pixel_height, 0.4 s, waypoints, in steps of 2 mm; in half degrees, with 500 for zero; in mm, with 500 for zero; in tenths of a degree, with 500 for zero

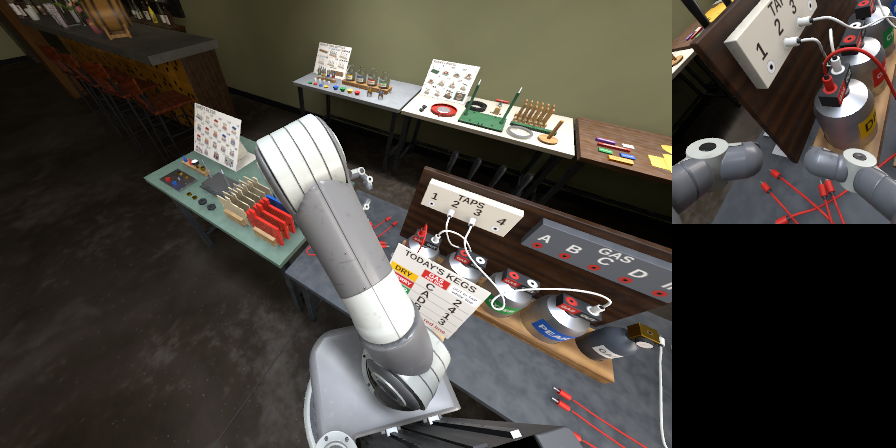R 120 540 577, 90 42 8, -13 45 -88, 28, tips 0 -27 158, 30 125 157, 0 25 160, -30 125 157. Base. Camera 1669, 0 77 64, 100 0 0

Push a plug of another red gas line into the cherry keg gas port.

R369201532547533518499t500500500i500500500m500500500r500499500 B500500500
